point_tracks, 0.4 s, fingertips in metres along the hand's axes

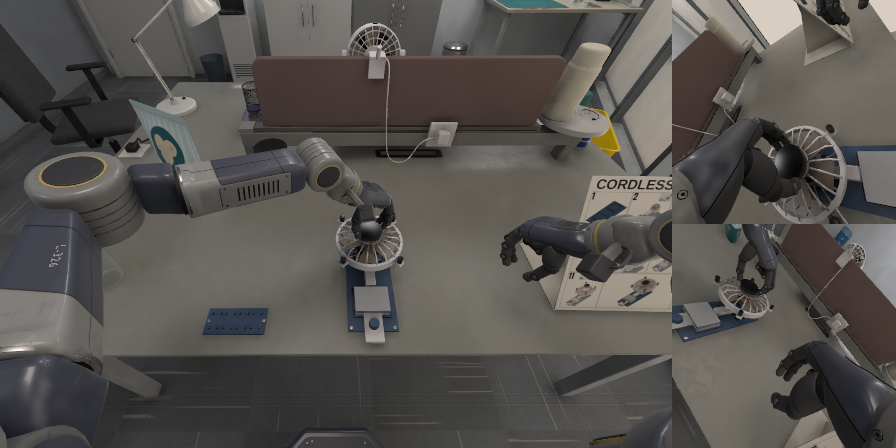R 337 78 530, 0 67 74, -42 -67 61, 24, tips 15 27 125, 24 66 125, 7 66 125, -10 40 66, -21 39 59. L 78 8 652, 0 67 75, -86 39 -34, 49, tips 15 -14 125, 24 -78 125, 6 -78 126, -10 -43 56, -22 -41 51. Base. Head 0 48. Camera 619, 0 -67 -74
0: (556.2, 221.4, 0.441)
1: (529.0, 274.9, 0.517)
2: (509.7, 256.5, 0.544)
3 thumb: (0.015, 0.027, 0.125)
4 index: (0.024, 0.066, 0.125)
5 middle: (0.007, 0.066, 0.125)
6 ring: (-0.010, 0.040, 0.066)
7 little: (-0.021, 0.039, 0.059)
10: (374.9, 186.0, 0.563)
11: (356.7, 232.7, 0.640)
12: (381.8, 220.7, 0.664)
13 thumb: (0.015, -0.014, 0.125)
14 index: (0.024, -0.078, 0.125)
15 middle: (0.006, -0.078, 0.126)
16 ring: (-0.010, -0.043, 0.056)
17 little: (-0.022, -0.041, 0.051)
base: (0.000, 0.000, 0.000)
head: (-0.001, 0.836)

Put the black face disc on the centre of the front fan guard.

0: (556.2, 221.4, 0.441)
1: (529.0, 274.9, 0.517)
2: (509.6, 256.5, 0.544)
3 thumb: (0.015, 0.027, 0.124)
6 ring: (-0.010, 0.040, 0.065)
7 little: (-0.021, 0.039, 0.060)
10: (374.6, 188.2, 0.567)
11: (359.4, 233.0, 0.647)
12: (379.0, 223.5, 0.666)
13 thumb: (0.016, -0.030, 0.123)
14 index: (0.022, -0.071, 0.124)
15 middle: (0.006, -0.072, 0.124)
17 little: (-0.021, -0.041, 0.052)
head: (-0.003, 0.836)
